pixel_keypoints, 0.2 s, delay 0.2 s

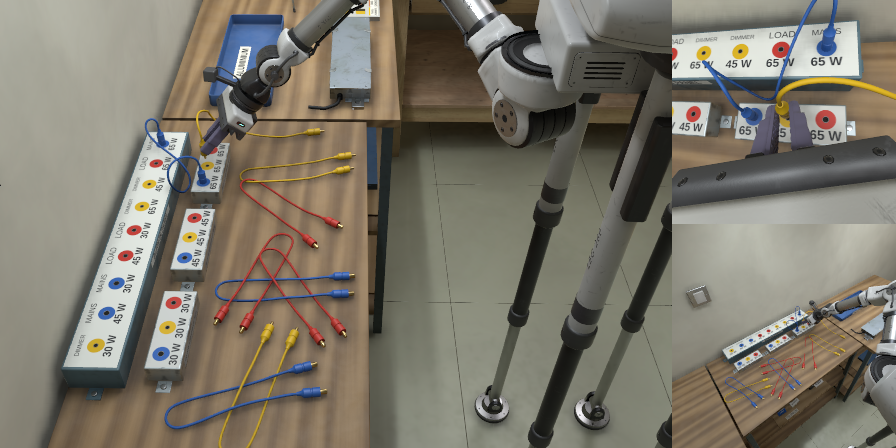R -267 -163 1479, -65 64 41, -21 -67 71, 14. Base. Camera 1804, -1 -73 -69

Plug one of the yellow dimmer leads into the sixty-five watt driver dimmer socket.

R405320500372385503371377497 B500500500
